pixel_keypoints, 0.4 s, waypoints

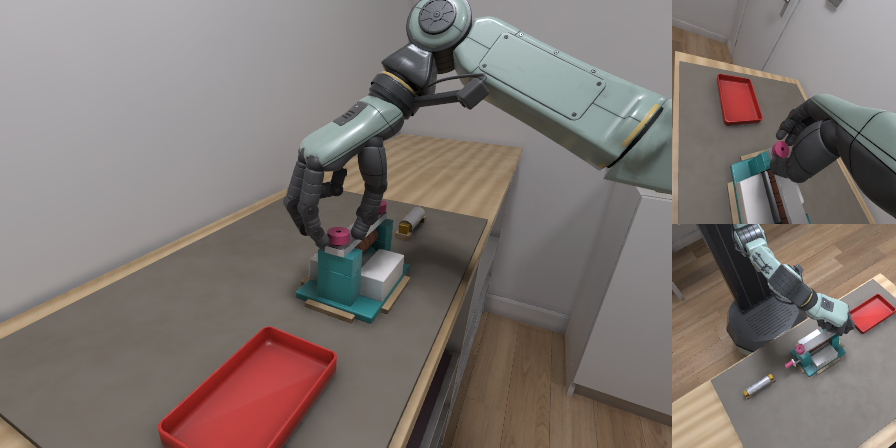R 4 7 491, -3 91 40, -96 9 -28, 33, tips 20 30 148, 31 82 150, 8 82 149, -13 48 78. Camera 334, 2 -91 -41

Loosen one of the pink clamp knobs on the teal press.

R504367498519511470484502527t500500500i500499500m500499500r500500501
